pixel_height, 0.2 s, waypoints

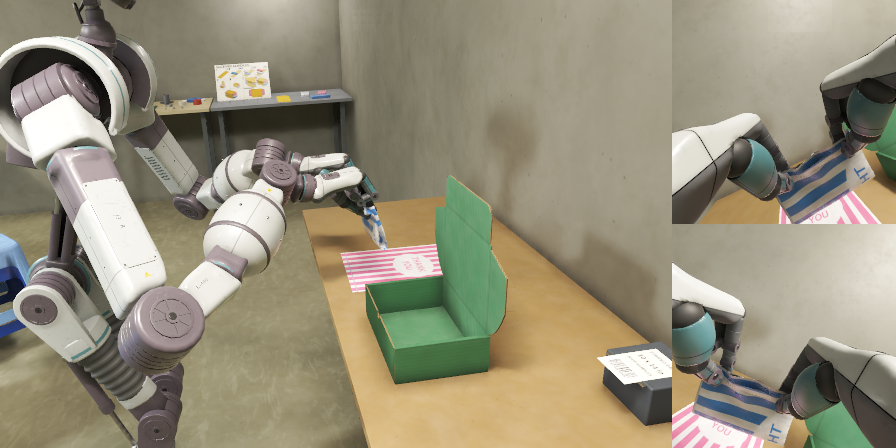R 55 453 1281, 54 79 28, 80 -59 13, 0, tips 20 47 155, 25 67 156, 8 55 83. L 34 454 1396, 60 79 -10, -80 59 -13, 0, tips 21 -45 154, 25 -64 155, 9 -56 79. Base. Camera 666, -2 36 93, 100 5 0

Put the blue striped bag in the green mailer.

R367208213t501510498i501490497m500500499 L356194212t501487496i502512496m500500500 B501464501
